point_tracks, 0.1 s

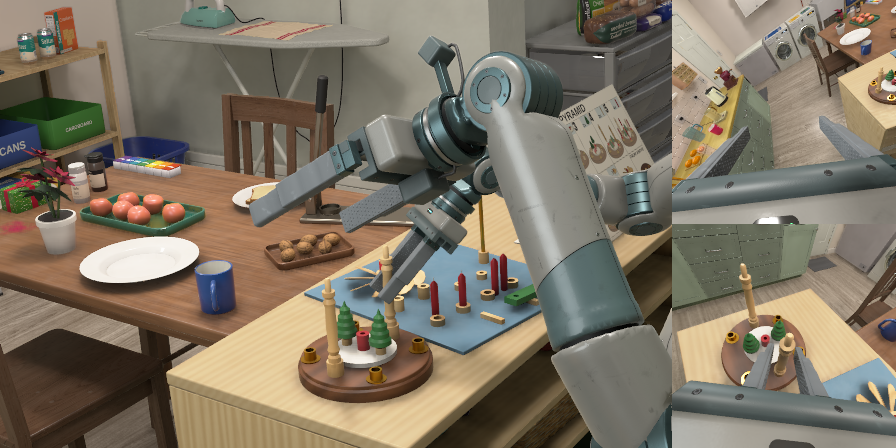R 79 110 1879, -62 78 9, -26 -32 91, 37. L -26 -9 1145, -71 41 57, 64 5 77, 128. Base. Camera 876, -9 -93 -35
0: (427.4, 232.8, 1.869)
1: (387.6, 294.7, 1.853)
2: (377.2, 282.1, 1.905)
10: (396.4, 162.7, 1.076)
11: (354.6, 217.6, 1.201)
12: (258.9, 210.0, 1.088)
base: (0.000, 0.000, 0.000)

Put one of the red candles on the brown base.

0: (427.8, 232.1, 1.868)
1: (388.0, 294.1, 1.853)
2: (377.6, 281.4, 1.905)
10: (396.4, 163.1, 1.076)
11: (354.5, 217.9, 1.202)
12: (258.8, 210.2, 1.088)
